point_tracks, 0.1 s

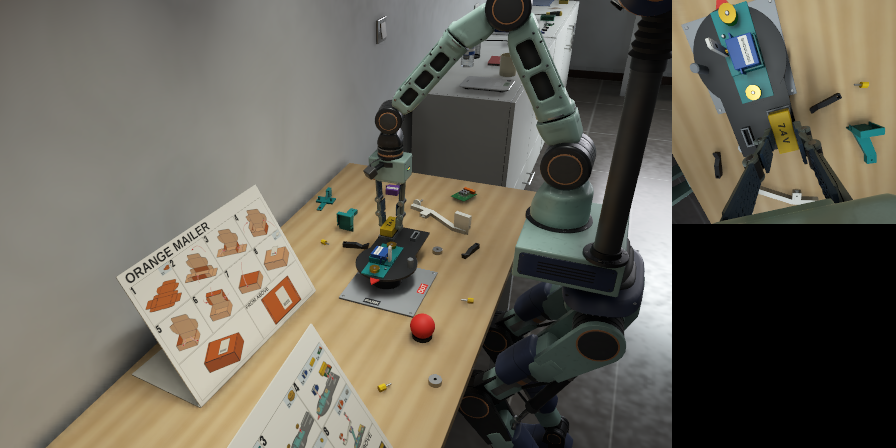R 143 -13 1522, 5 86 50, -90 -18 40, 33. Base. Camera 865, -4 -86 -50
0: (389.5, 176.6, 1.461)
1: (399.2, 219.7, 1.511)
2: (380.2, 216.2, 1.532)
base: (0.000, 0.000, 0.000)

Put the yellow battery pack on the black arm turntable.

0: (389.5, 177.7, 1.463)
1: (393.2, 219.7, 1.519)
2: (386.1, 218.3, 1.527)
